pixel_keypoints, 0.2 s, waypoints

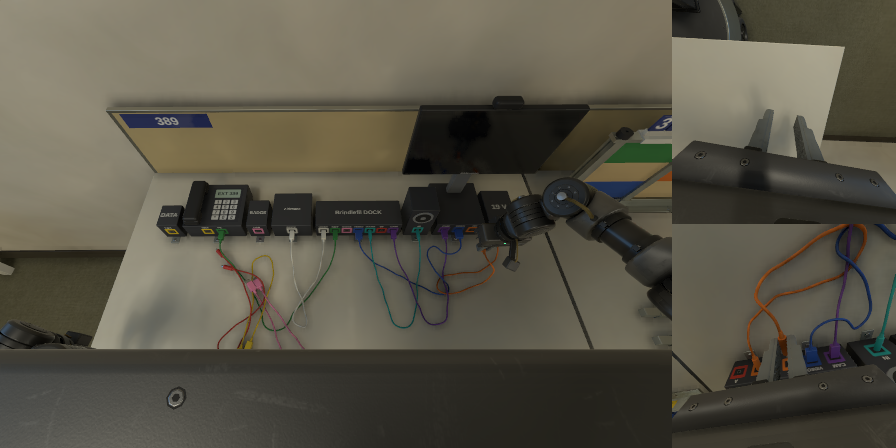R 401 62 836, -1 37 93, -100 4 -3, 11. L -530 310 691, 0 50 87, -98 -15 9, 30. Base. Head 0 60. Camera 830, 0 -50 -87

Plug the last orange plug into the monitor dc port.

R662500543644523537637523539 L223694500254701500275707500 B500500500 E500499
